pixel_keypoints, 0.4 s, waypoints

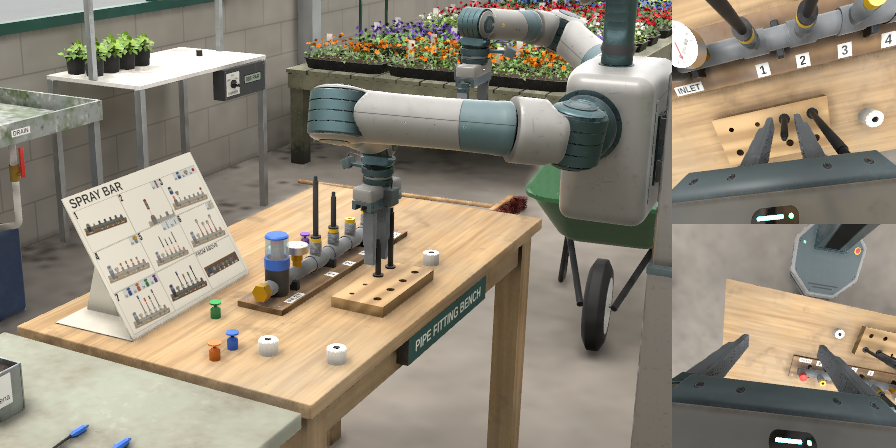R 327 -224 2554, 0 95 31, -44 27 -86, 128. L 87 69 2296, -1 95 31, 55 -25 79, 38. Base. Camera 842, 0 -95 -31

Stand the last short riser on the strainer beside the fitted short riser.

R636287500643351500623370500 L542469498543546492539550505 B500500500
